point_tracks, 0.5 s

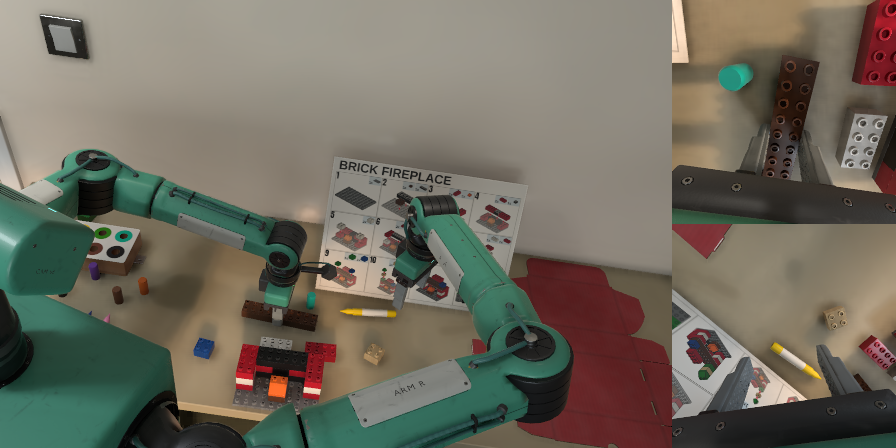R 149 137 1175, -12 73 67, -65 46 -61, 70. L -119 190 1237, -11 72 68, -17 66 -73, 30. Base. Camera 1012, 11 -72 -68
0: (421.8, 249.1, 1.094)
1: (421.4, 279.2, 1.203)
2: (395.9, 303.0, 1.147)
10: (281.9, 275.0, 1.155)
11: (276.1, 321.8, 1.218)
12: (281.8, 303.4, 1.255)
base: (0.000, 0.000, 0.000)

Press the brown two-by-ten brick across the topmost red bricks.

10: (284.0, 266.4, 1.087)
11: (278.5, 314.5, 1.154)
12: (283.0, 298.9, 1.184)
